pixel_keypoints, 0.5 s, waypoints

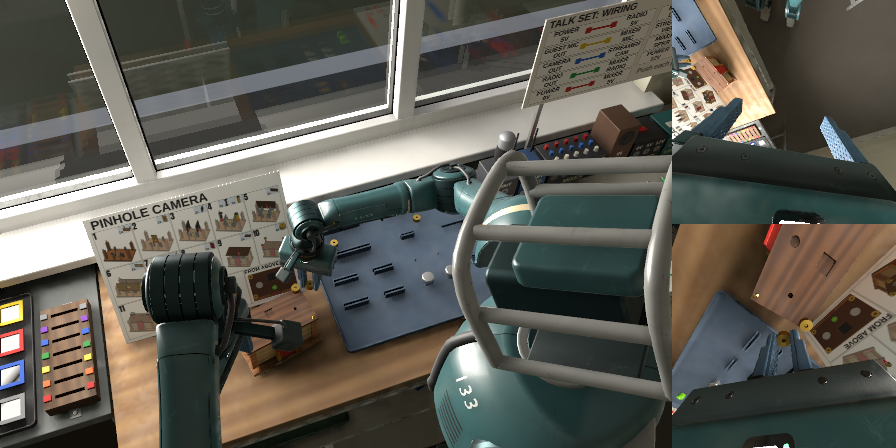R -56 126 1322, 1 64 77, -96 -21 19, 18. L -128 189 701, 2 63 77, -28 74 -61, 110. Base. Camera 1226, -2 -63 -77

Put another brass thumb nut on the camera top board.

R441570460450618467441622458 L369668500 B500500500
